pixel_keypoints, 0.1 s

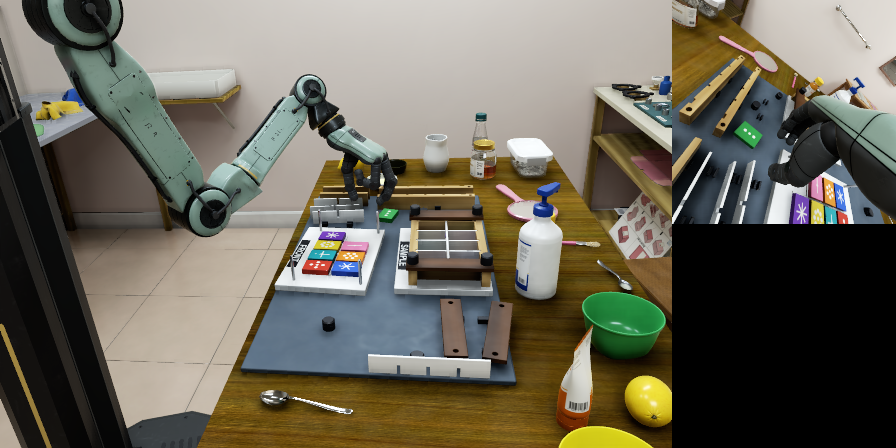R 73 -67 1265, 5 92 38, 94 8 -33, 46, tips 20 24 149, 31 89 150, 8 88 150, -13 48 80. Base. Camera 577, -7 -90 -43

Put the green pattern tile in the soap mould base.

R544376529532450526556453526t500500500i500499500m500500500r500500500 B500500500
